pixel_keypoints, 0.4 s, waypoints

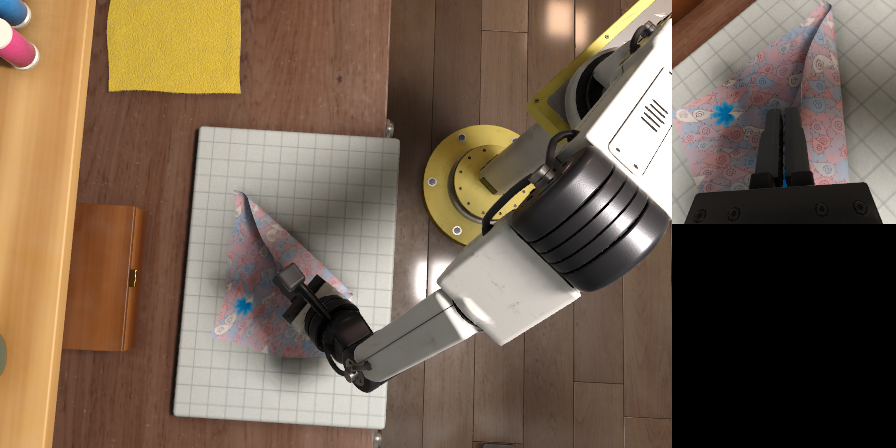R -69 77 824, -60 -42 68, 64 -76 9, 2. Camera 896, 1 -12 -99

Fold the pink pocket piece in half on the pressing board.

R500725505446647506460628506
